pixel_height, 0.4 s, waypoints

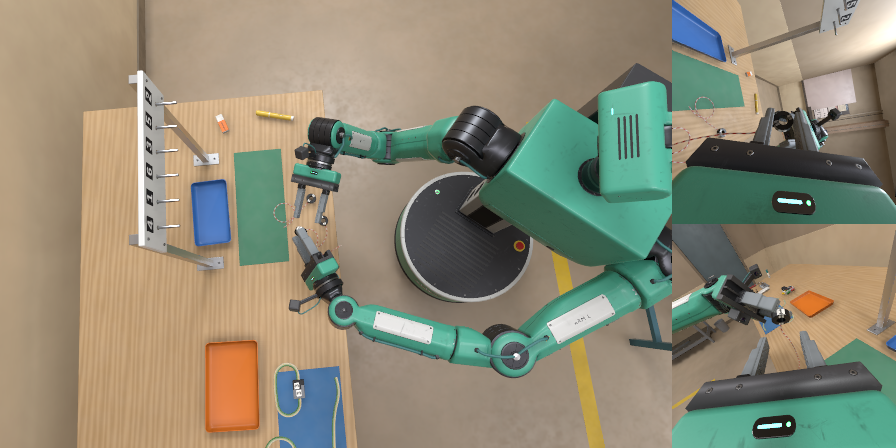R -73 1018 216, -22 26 -94, -94 21 28, 46. L -91 998 160, -50 12 86, 32 -89 31, 29. Camera 1261, 0 98 19, 100 0 0

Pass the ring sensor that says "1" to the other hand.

R302228251 L299236262500500500490
